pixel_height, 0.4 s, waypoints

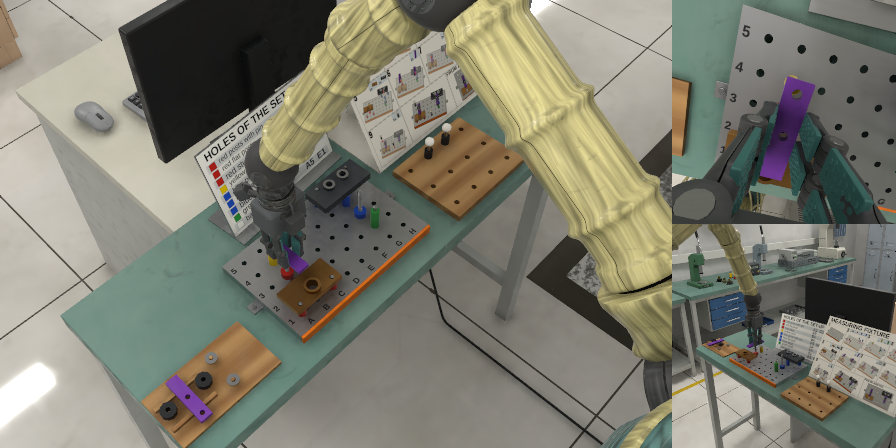R -123 1111 803, 1 100 0, 71 0 71, 23. Camera 1212, -2 79 61, 100 3 0

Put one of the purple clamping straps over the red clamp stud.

R284254083501500501477
